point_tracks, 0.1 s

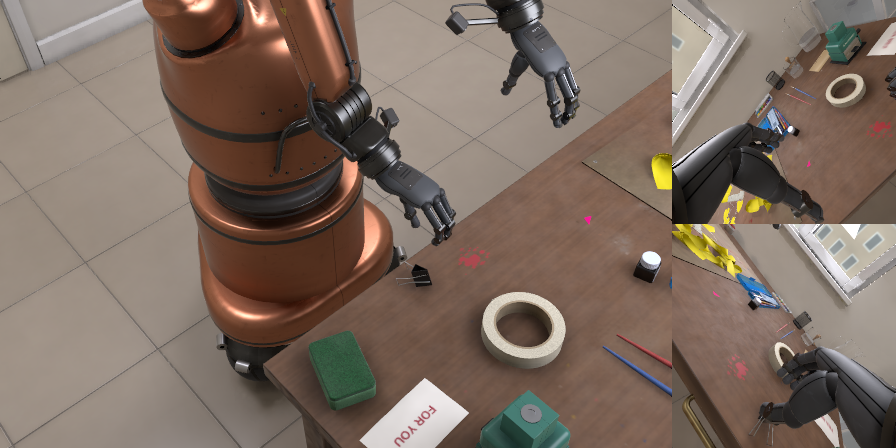R 136 3 1107, 24 74 63, 75 27 -60, 37, tips 12 15 105, 18 64 105, 3 64 105, -10 64 102. L 284 -173 1093, 5 68 73, -65 -53 54, 81, tips 13 10 103, 18 -89 104, 3 -89 105, -11 -90 102. Camera 896, -5 -68 -73
0: (414.5, 159.9, 1.031)
1: (412.6, 219.6, 1.124)
2: (444.8, 230.2, 1.090)
3: (0.012, 0.015, 0.105)
4: (0.018, 0.064, 0.105)
5: (0.003, 0.064, 0.105)
6: (-0.010, 0.064, 0.102)
10: (544.3, 31.0, 1.005)
11: (504.8, 88.0, 1.120)
12: (560.0, 119.2, 1.065)
13: (0.013, 0.010, 0.103)
14: (0.018, -0.089, 0.104)
15: (0.003, -0.089, 0.105)
16: (-0.011, -0.090, 0.102)

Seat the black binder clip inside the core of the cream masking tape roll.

0: (410.3, 160.5, 1.032)
1: (412.4, 219.7, 1.125)
2: (440.7, 233.2, 1.086)
3: (0.012, 0.014, 0.104)
